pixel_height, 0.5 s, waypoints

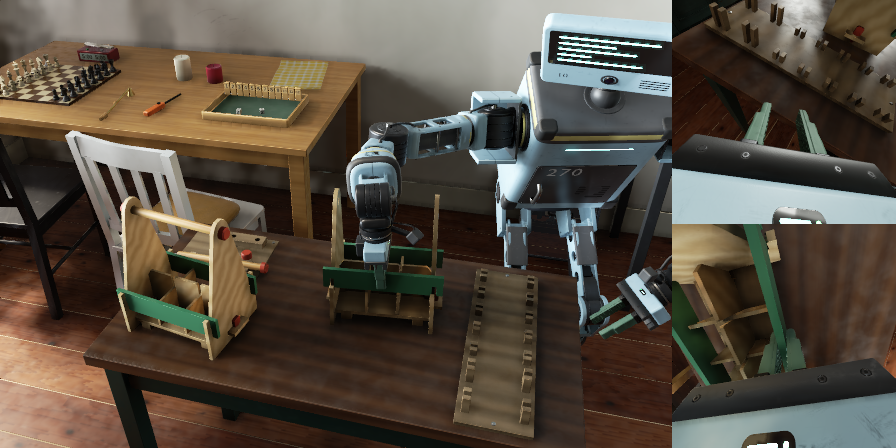R 79 880 1080, 9 100 -2, -16 0 -99, 9. L 541 940 991, -79 61 -8, -10 0 99, 36. Base. Camera 1010, -1 56 83, 100 2 0

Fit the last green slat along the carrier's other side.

R380284117500500500491 L600324070 B500500500
